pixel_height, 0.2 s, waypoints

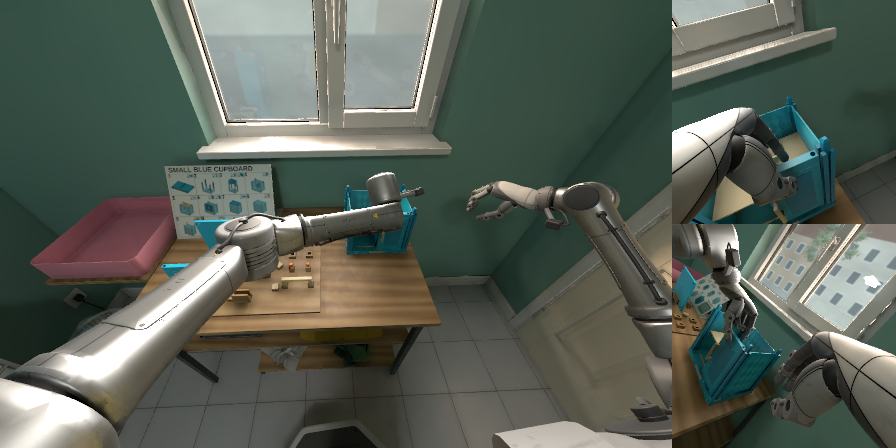R 426 434 528, -27 91 33, -57 -43 70, 18, tips 16 33 134, 25 68 135, 6 68 136, -11 68 131. L 204 498 593, 36 93 5, 2 5 -100, 12, tips 15 -31 134, 17 -71 135, 7 -47 76, -11 -44 69. Base. Head -7 42. Camera 696, 0 68 74, 100 0 0

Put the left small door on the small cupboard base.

R476211262500500500501t500500500i500500500r500500500 L392208225500499501499t500500500i500501500m500500502r500500501 B500500500
